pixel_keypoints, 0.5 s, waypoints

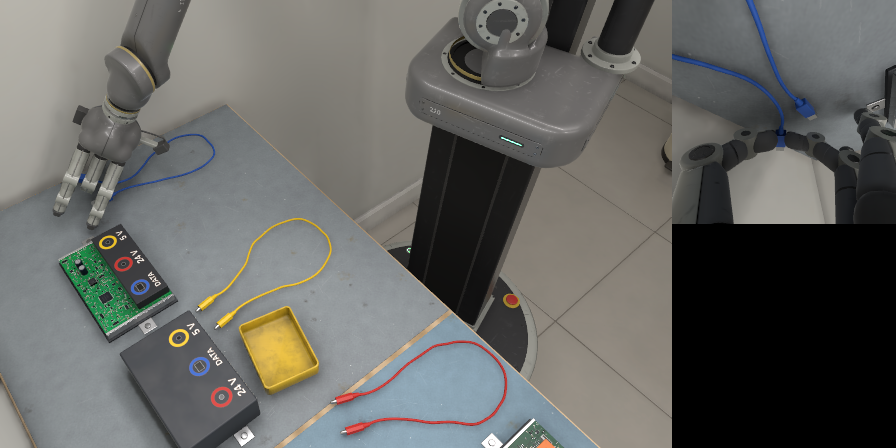R -471 -87 1126, -52 61 59, 2 70 -71, 7, tips 0 -20 158, 30 99 175, 0 11 160, -30 94 177. Camera 1701, 1 -63 -77

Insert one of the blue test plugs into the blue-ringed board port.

R274362469257414476252424481t500512493i500495502m500483489r500501500
